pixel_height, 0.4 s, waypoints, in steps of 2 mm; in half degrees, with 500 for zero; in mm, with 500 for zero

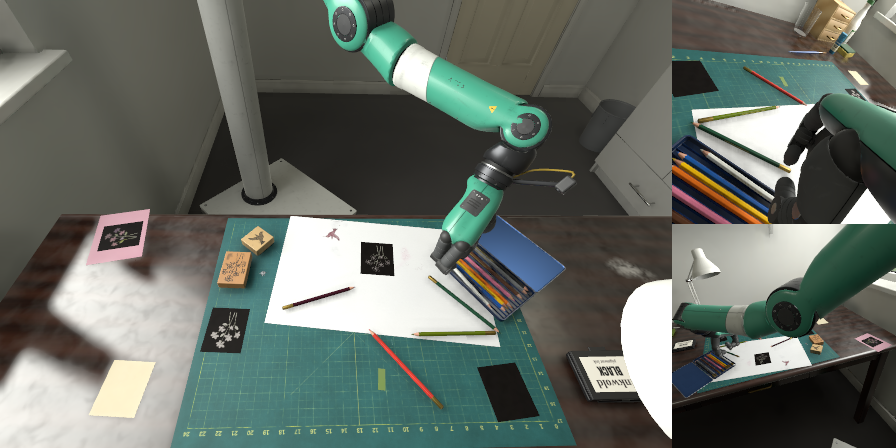R 251 541 367, 4 100 -4, -76 0 -65, 7, tips 24 39 133, 26 78 135, 9 54 93. Camera 1341, 2 76 65, 100 -3 0

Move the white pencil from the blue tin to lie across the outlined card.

R448258387500517501501t500500500i500500500m500500501
